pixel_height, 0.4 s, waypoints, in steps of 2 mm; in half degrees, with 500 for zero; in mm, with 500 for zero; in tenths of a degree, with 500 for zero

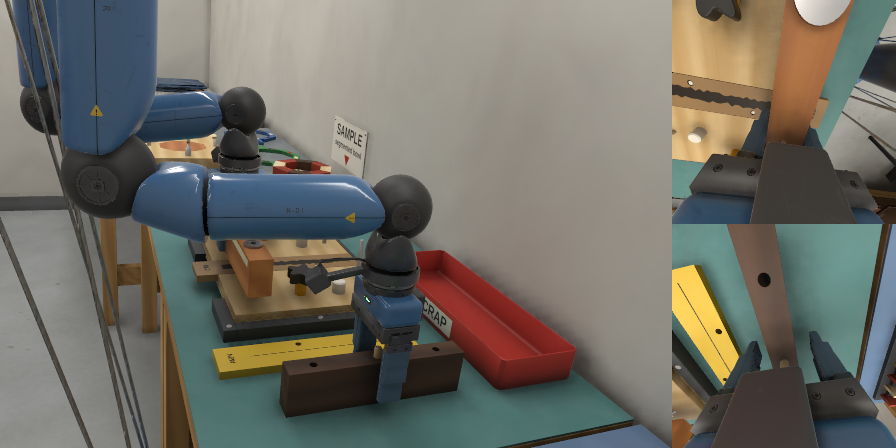R 92 420 638, 0 100 0, 35 0 -94, 70. L -135 377 932, 0 100 0, -94 0 -35, 40. Base. Camera 1326, 3 33 94, 100 -10 0

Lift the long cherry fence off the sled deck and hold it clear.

R375369455 L237207504500500500487 B500500500
